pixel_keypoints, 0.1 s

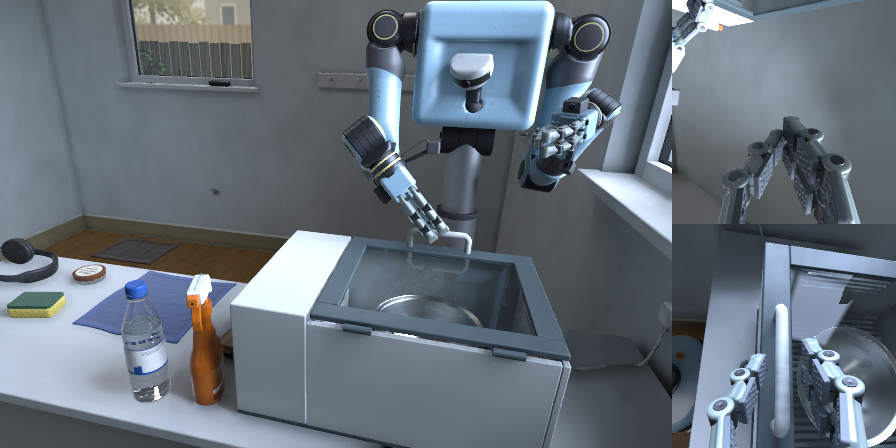R 194 15 822, 61 79 -2, -21 14 -97, 31. L 358 -139 740, -74 40 -54, 66 28 -69, 0. Camera 558, 2 -93 -36

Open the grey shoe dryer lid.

R564443501602513501602519501 L734350500
